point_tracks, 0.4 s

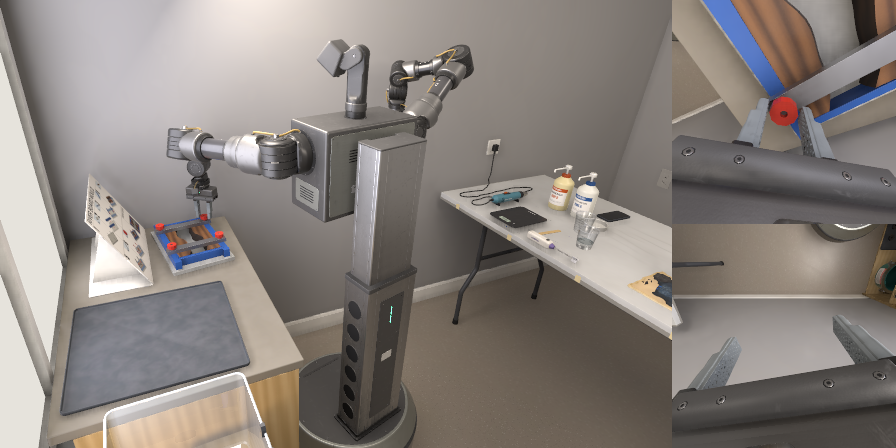R 250 -367 1919, -4 89 45, -78 26 -57, 110. L -527 -37 1766, -4 89 45, -98 -12 16, 37. Base. Camera 869, 4 -89 -45
0: (395.1, 110.8, 1.865)
1: (402.8, 136.4, 1.956)
2: (381.6, 140.9, 1.882)
10: (200.2, 186.0, 1.711)
11: (196.6, 213.0, 1.770)
12: (209.8, 214.7, 1.761)
base: (0.000, 0.000, 0.000)

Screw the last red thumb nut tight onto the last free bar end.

0: (395.1, 110.8, 1.865)
1: (402.9, 136.4, 1.956)
2: (381.6, 140.8, 1.882)
10: (200.1, 185.9, 1.711)
11: (198.0, 215.5, 1.750)
12: (207.9, 212.2, 1.780)
